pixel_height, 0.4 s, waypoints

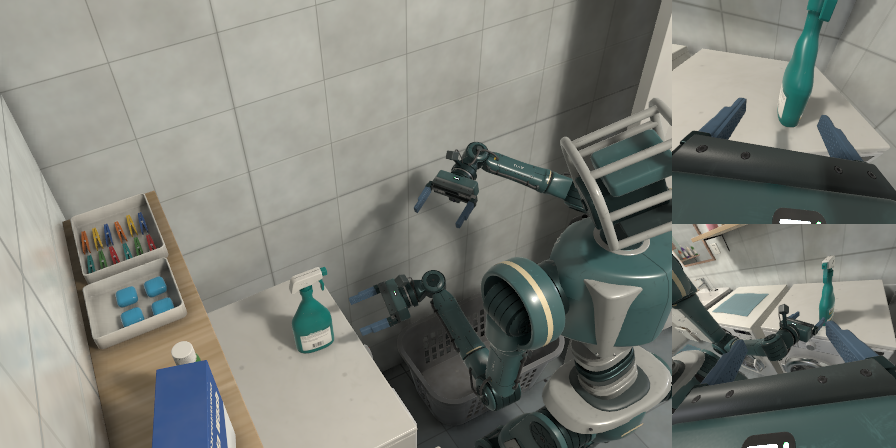R 172 1053 1190, -56 29 -78, -81 1 59, 110. L -47 1232 1022, -95 22 -24, -24 3 97, 100. Camera 1332, -6 66 74, 100 9 0

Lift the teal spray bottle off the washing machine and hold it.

R437214279 L336314092499500500494
